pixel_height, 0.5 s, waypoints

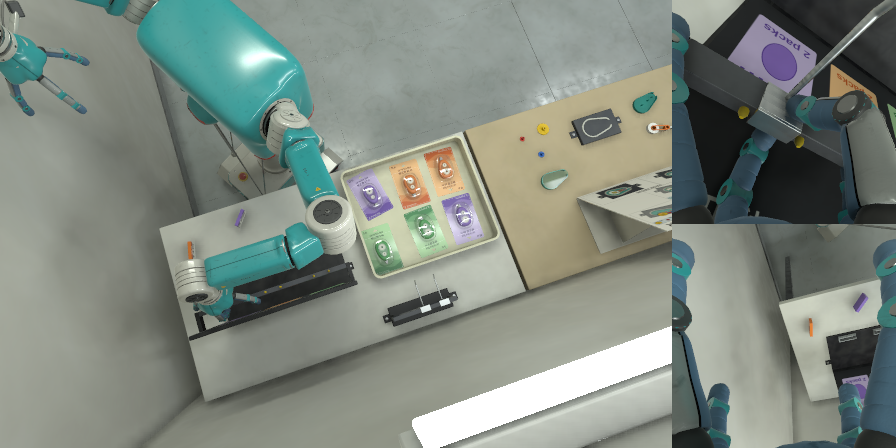R -558 704 385, 0 100 0, 74 0 -67, 126, tips 0 -73 123, 72 0 123, 0 72 123, -72 0 123. L -266 946 -59, 3 96 -27, -10 27 96, 11, tips 0 11 121, 75 0 122, 0 -13 122, -75 0 122. Base. Camera 1201, 0 99 15, 100 0 0

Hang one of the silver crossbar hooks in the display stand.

R055085497 L226304254500500500514t500508501i507500496m500492501r493500496
